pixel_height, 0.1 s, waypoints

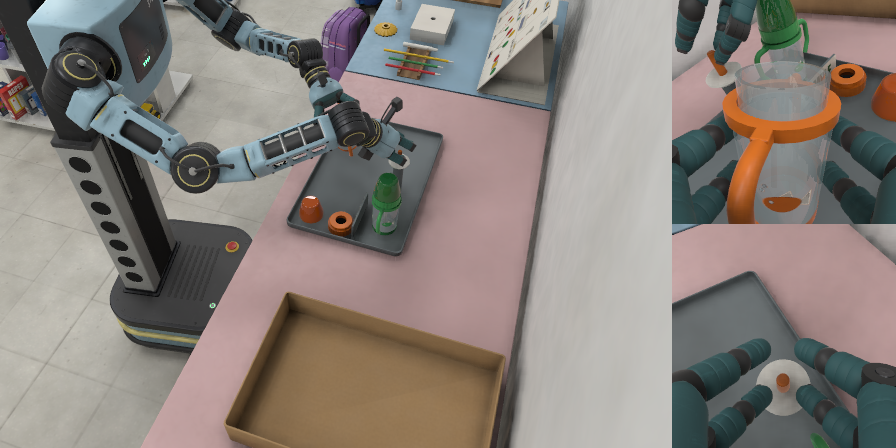R 135 906 970, 54 71 46, 65 0 -76, 15, tips 19 -16 131, 19 15 130, -19 16 130, -19 -16 130. L 10 939 1064, 43 45 -78, -90 25 -35, 51, tips 19 32 130, 19 -35 131, -19 -34 131, -19 32 131. Base. Camera 1060, -1 77 64, 100 1 0

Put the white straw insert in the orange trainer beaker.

R402148144500500500503t500499501i500502501m500500501r500500501 L343129122499500501486t500470490i500547479m500546479r500456480 B500500500
